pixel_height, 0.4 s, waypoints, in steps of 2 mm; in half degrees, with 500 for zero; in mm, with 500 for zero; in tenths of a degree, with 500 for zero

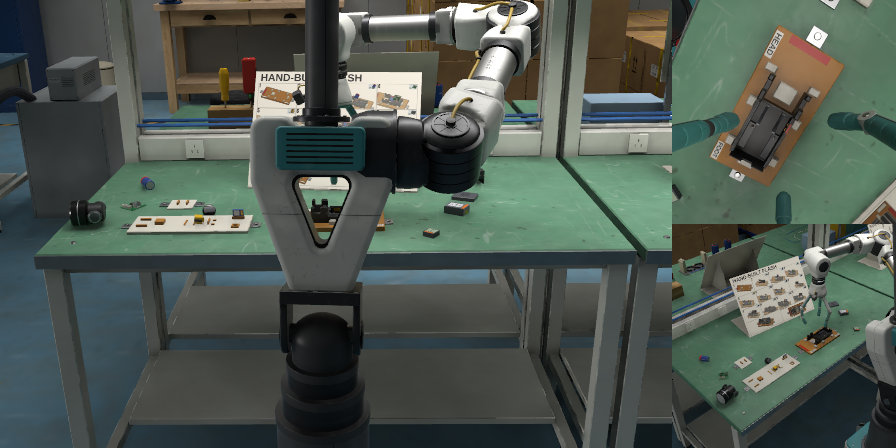R -13 486 1601, 0 100 0, 3 0 100, 93, tips 0 -53 199, 45 26 200, -46 26 200. Base. Camera 1398, -1 35 94, 100 2 0

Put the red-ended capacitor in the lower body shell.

R331171456500500499501t500499500i500500500m500500500 B522583500
